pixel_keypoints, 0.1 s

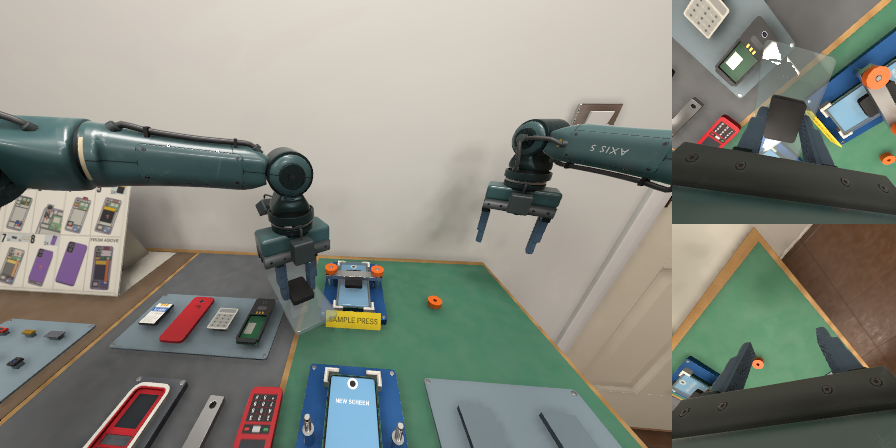R 362 37 483, 1 91 42, 82 23 -52, 78. L -69 114 407, 0 90 43, 85 -22 47, 39. Base. Camera 1207, 0 -90 -43

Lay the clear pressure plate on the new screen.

R684443499 L466525376485614379456628401 B500500500
